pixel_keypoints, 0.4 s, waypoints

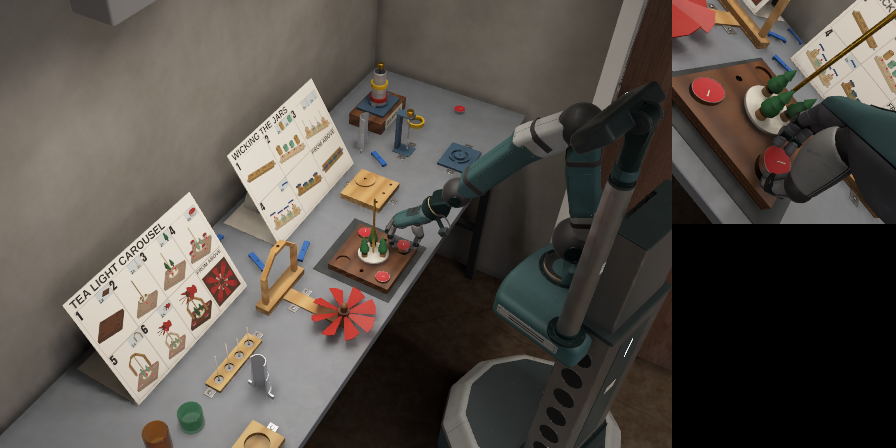R 184 54 1995, -3 71 70, -95 -23 19, 31, tips 15 24 124, 24 70 125, 7 71 125. Base. Camera 1477, 1 -72 -70

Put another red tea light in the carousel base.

R571482503573532504560527503t500509498i499495499m500495498
